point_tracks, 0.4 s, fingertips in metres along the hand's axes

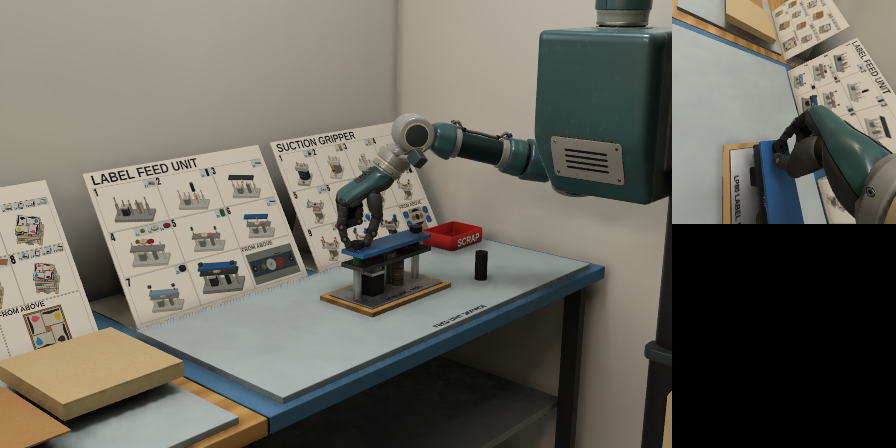R 41 31 1662, 0 96 27, -98 5 -18, 8, tips 14 31 124, 15 65 125, 6 44 65, -10 40 58, -21 40 52. Base. Camera 597, 0 -97 -26
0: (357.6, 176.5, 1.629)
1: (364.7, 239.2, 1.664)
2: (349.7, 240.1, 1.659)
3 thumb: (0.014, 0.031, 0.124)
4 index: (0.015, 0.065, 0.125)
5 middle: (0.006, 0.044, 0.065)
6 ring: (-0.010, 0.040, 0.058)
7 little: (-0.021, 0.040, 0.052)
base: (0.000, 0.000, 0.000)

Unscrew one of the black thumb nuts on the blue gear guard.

0: (357.7, 175.5, 1.628)
1: (359.2, 237.5, 1.669)
2: (354.4, 240.2, 1.652)
3 thumb: (0.015, 0.043, 0.121)
4 index: (0.017, 0.050, 0.121)
5 middle: (0.006, 0.045, 0.063)
6 ring: (-0.011, 0.042, 0.057)
7 little: (-0.021, 0.041, 0.052)
